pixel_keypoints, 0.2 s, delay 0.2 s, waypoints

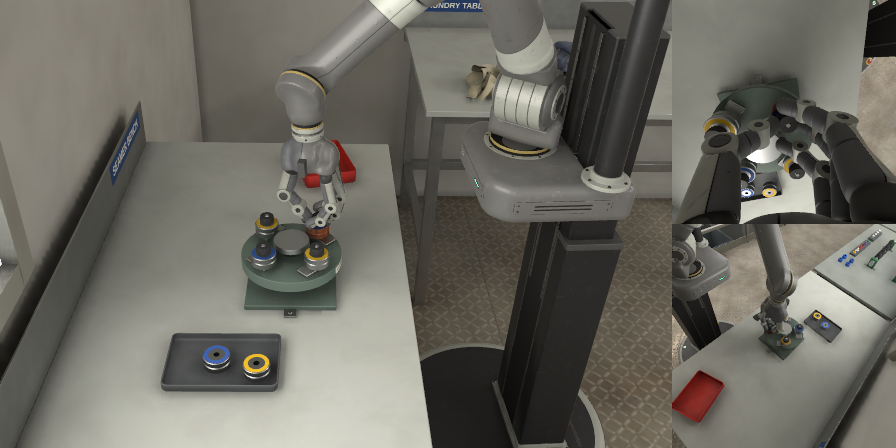R -44 -21 1464, 5 83 56, 98 8 -20, 20, tips 0 -17 174, 30 -1 171, 0 26 179, -30 -1 171. Camera 949, 2 -82 -57

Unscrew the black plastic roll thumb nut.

R477407495475487492486480505t500530484i500499499m500468488r500498499
